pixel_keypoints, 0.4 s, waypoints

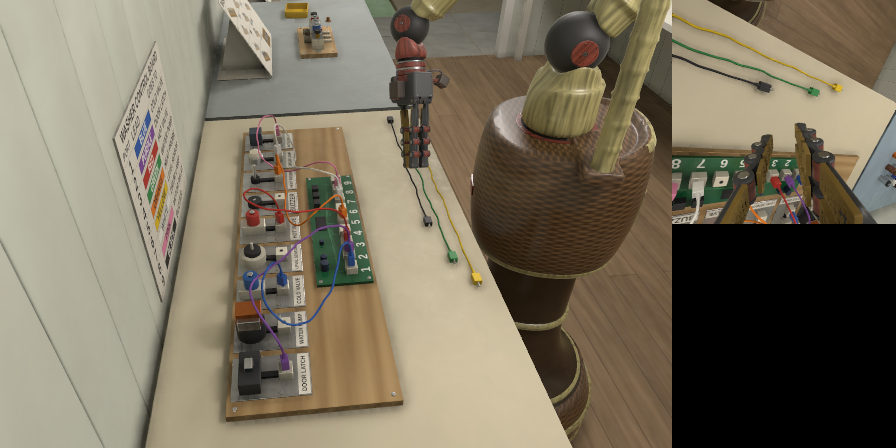R 168 -143 1217, 5 99 14, 46 11 -88, 27. Base. Camera 807, -1 -79 -62

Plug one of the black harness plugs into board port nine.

R583344524575427510596426527 B500500500
